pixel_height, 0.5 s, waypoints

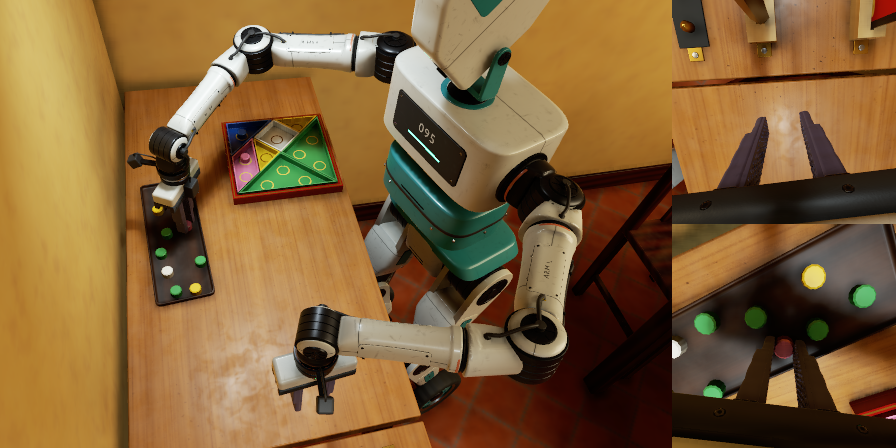R -275 1069 820, 0 100 0, 29 0 96, 24. L 34 977 364, 0 100 0, -95 0 -31, 40. Base. Camera 1096, 6 79 62, 100 -8 0

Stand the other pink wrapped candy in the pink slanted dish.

R189204071500500500476 B500500500
